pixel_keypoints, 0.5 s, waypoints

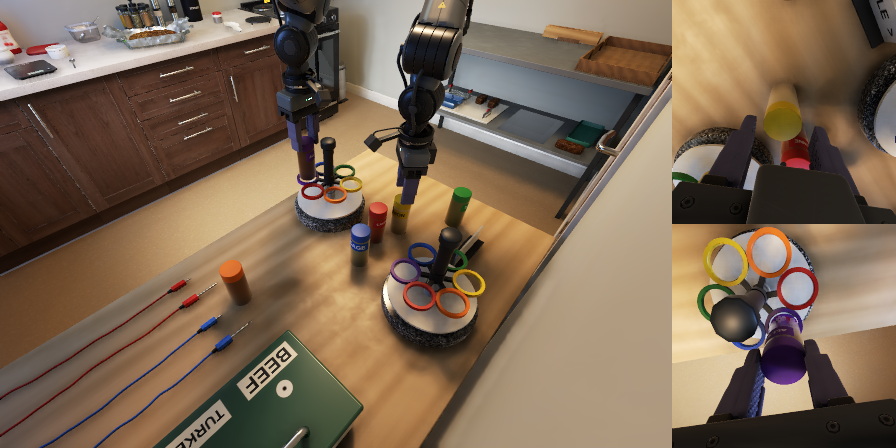R -72 -194 737, 1 71 70, -70 50 -50, 40. L 158 -77 718, 1 71 70, 1 70 -71, 54. Base. Camera 579, -1 -71 -70

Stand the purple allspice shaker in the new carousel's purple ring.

R466333553478397543463409551 L574391523570474522564444520 B500500500
